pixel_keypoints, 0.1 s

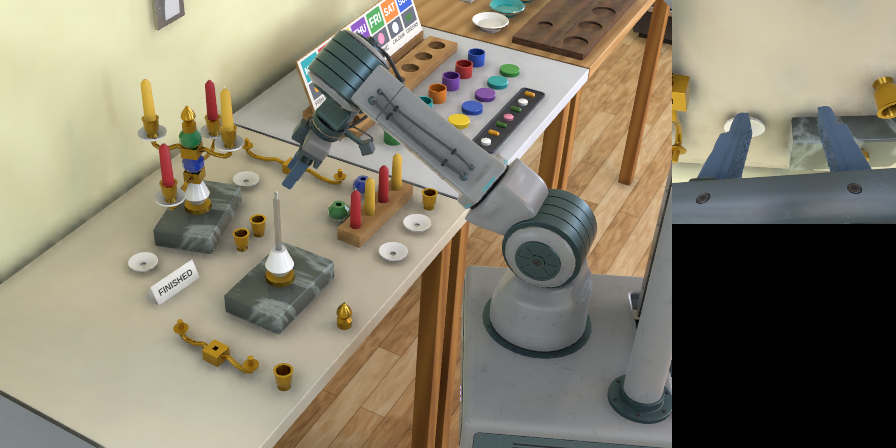R -86 -99 1934, -52 64 56, -13 59 -79, 52. Base. Camera 1153, -1 -80 -60

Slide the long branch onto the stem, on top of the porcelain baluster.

R484350514461395517450423519 B500500500
